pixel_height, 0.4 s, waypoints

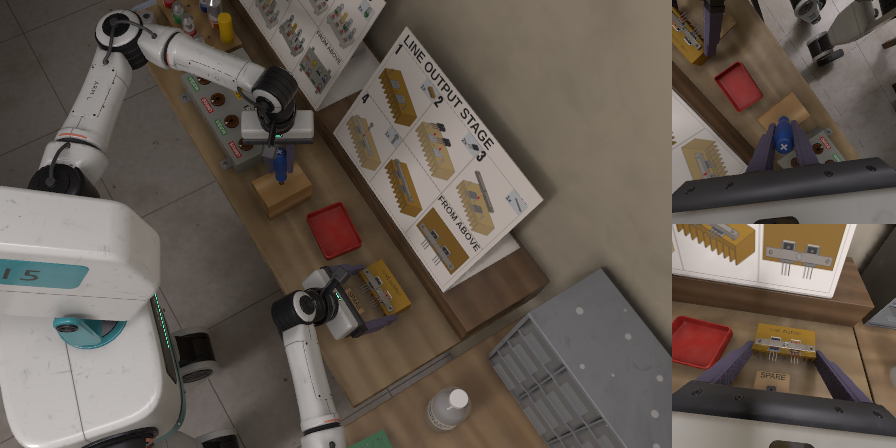R 133 1387 469, 61 71 37, 52 0 -86, 112. L -59 1272 699, 0 100 -1, -100 0 -3, 27. Base. Camera 1415, 4 91 41, 100 -4 0

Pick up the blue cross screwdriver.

R372294028500500500490 L279156176500500500473 B500500500
